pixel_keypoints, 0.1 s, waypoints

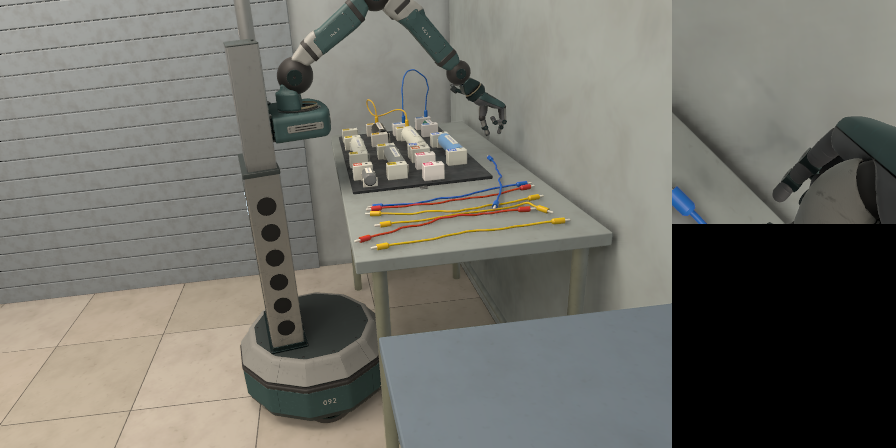R 528 -313 1762, 13 93 35, 99 -15 3, 12, tips 15 28 124, 15 67 126, 7 44 74. Base. Camera 1371, -10 -92 -39

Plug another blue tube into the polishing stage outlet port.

R656329506653383507660382507t501500500i500500500m500500499 B500500500
